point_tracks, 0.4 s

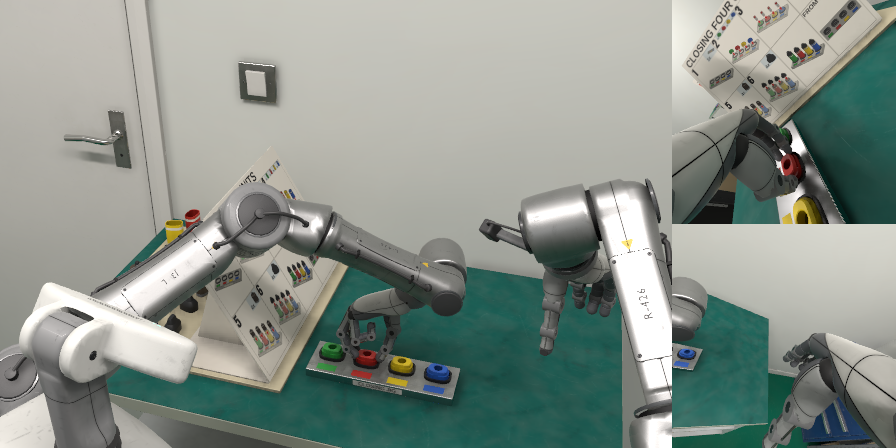R 308 132 1049, 0 86 50, 68 -37 64, 104, tips 9 -10 133, 25 112 135, 7 113 135, -11 113 131. L 58 232 1422, -10 92 37, 96 19 -21, 30, tips 15 -27 134, 26 -74 136, 7 -72 135, -11 -47 60. Base. Camera 959, 0 -86 -50
0: (577.8, 245.2, 0.989)
1: (540.2, 342.4, 1.010)
2: (585.5, 301.2, 1.088)
3: (0.009, -0.010, 0.133)
4: (0.025, 0.112, 0.135)
5: (0.007, 0.113, 0.135)
6: (-0.011, 0.113, 0.131)
10: (374.8, 291.8, 1.377)
11: (380.2, 353.4, 1.417)
12: (353.7, 347.2, 1.428)
13: (0.015, -0.027, 0.134)
14: (0.026, -0.074, 0.136)
15: (0.007, -0.072, 0.135)
16: (-0.011, -0.047, 0.060)
base: (0.000, 0.000, 0.000)

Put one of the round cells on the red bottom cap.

0: (577.9, 245.1, 0.989)
1: (540.4, 342.3, 1.010)
2: (585.6, 301.2, 1.089)
10: (361.5, 266.0, 1.370)
11: (371.0, 330.1, 1.406)
12: (336.7, 320.8, 1.424)
13: (0.013, -0.020, 0.134)
14: (0.026, -0.082, 0.136)
15: (0.007, -0.082, 0.136)
16: (-0.011, -0.043, 0.068)
